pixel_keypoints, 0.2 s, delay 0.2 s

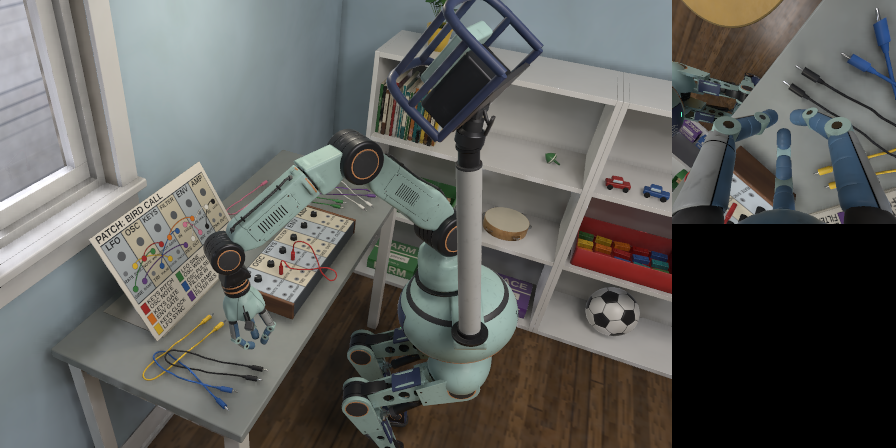R -186 268 1276, 19 83 52, -96 5 27, 17, tips 0 -17 146, 14 8 146, -15 8 147. Base. Camera 1787, 7 -81 -58

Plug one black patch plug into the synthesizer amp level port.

R406626499425682500414682498t500499500i501500500m500501500
